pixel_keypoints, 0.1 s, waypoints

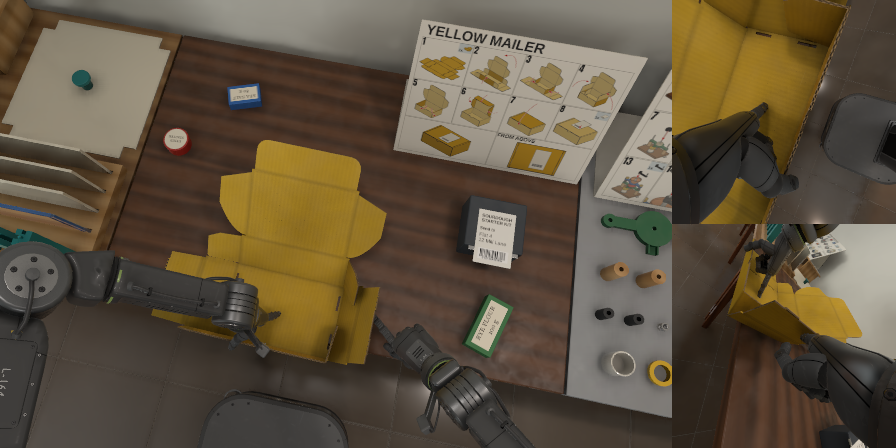R 133 231 935, 9 13 99, -72 -68 15, 0, tips 36 68 75, 14 122 79, 5 30 61, -7 28 55, -17 29 51. L -184 232 981, -43 71 56, -48 35 -81, 52, tips 7 -13 103, 24 -127 72, 4 -30 60, -8 -28 54, -17 -29 51. Base. Camera 1830, 0 -29 -96

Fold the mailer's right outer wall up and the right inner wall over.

R573692501i512503496m500499501r500500501l501500501 L430618516396685512414665502t499496499i506513515m500500500r500500501l501501501 B500500500
